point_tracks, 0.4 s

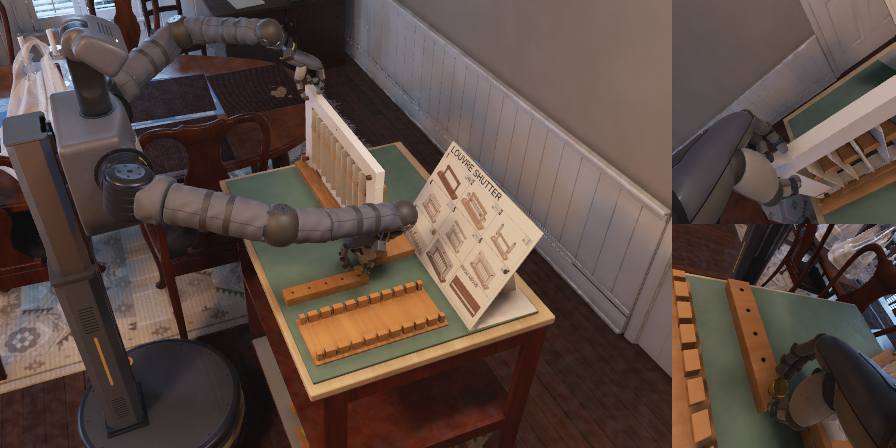R 58 114 1667, 1 78 62, -91 -25 32, 33, tips 15 23 125, 23 71 125, 7 71 126, -10 41 66, -22 39 59. L -72 -384 1872, 3 77 63, -92 27 -28, 19, tips 15 -23 124, 15 -70 125, 6 -43 74, -10 -40 66, -21 -39 59. Base. Camera 1191, -1 -78 -63
0: (358.1, 231.3, 1.592)
1: (367.0, 269.8, 1.659)
2: (348.1, 264.3, 1.676)
3: (0.015, 0.023, 0.125)
4: (0.023, 0.071, 0.125)
5: (0.007, 0.071, 0.126)
6: (-0.010, 0.041, 0.066)
7: (-0.022, 0.039, 0.059)
10: (307.8, 52.2, 1.796)
11: (304.1, 92.4, 1.867)
12: (316.4, 89.6, 1.878)
13: (0.015, -0.023, 0.124)
14: (0.015, -0.070, 0.125)
15: (0.006, -0.043, 0.074)
16: (-0.010, -0.040, 0.066)
17: (-0.021, -0.039, 0.059)
base: (0.000, 0.000, 0.000)

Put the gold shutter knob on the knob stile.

0: (358.7, 231.3, 1.594)
1: (365.1, 269.1, 1.662)
2: (351.0, 265.1, 1.675)
3: (0.014, 0.031, 0.125)
4: (0.023, 0.062, 0.125)
5: (0.007, 0.065, 0.126)
7: (-0.021, 0.039, 0.059)
10: (308.9, 55.3, 1.804)
11: (304.1, 95.2, 1.874)
12: (316.7, 92.6, 1.885)
13: (0.015, -0.024, 0.125)
14: (0.014, -0.072, 0.126)
15: (0.006, -0.044, 0.074)
17: (-0.021, -0.039, 0.060)
